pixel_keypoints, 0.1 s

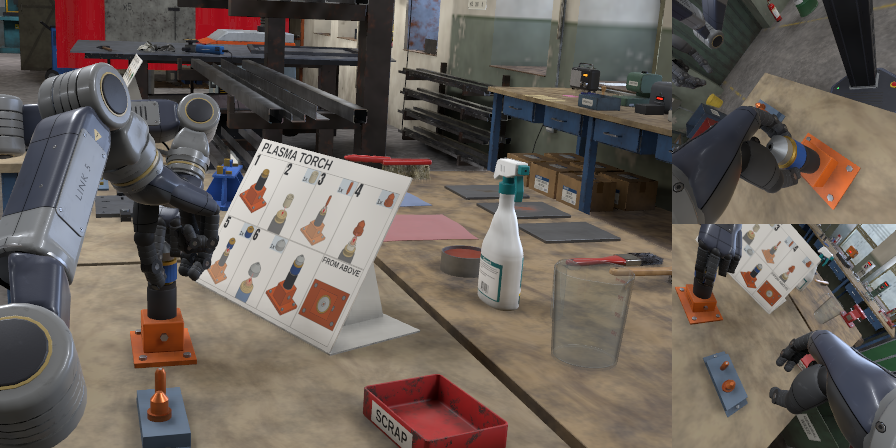R -186 54 1005, -2 96 28, 64 -20 74, 31, tips 15 24 124, 24 70 125, 6 70 125, -10 40 66, -21 39 60. L -258 65 1306, -4 97 24, 17 -23 96, 40, tips 15 -18 125, 24 -73 126, 6 -74 125, -10 -40 66, -22 -39 59. Base. Camera 527, 4 -97 -25

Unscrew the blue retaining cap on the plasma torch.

R334417500319578498356560502t500500500i500500500m500500500r500501500l501500500 L327445500334554499320569503t500501500i500500500m500504501r500500500l500500499 B500500500
